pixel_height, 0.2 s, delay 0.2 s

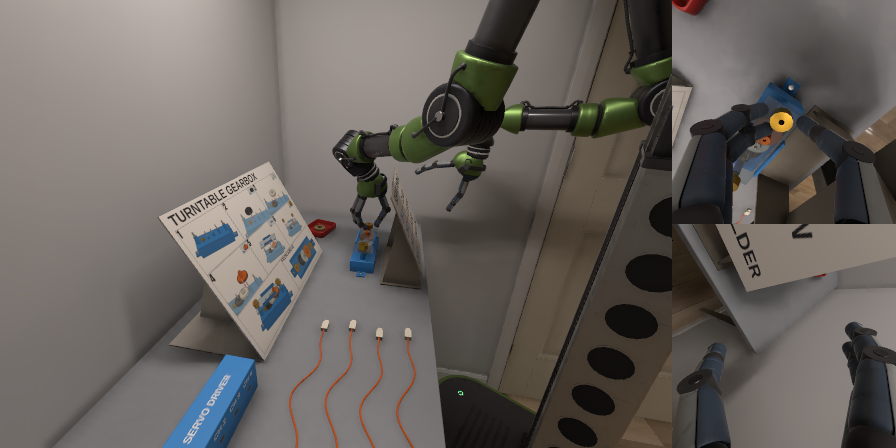R 311 271 921, -63 71 31, -63 -71 32, 126, tips 0 -75 146, 12 74 147, -12 74 147. L 106 362 854, 0 100 0, 95 1 31, 28, tips 0 22 144, 12 -25 146, -12 -19 145. Base. Camera 443, 0 39 92, 100 -1 0

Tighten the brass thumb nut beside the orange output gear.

R434187172t500500500 L369222080500500500513t500507501i500497500m500491502 B500500500
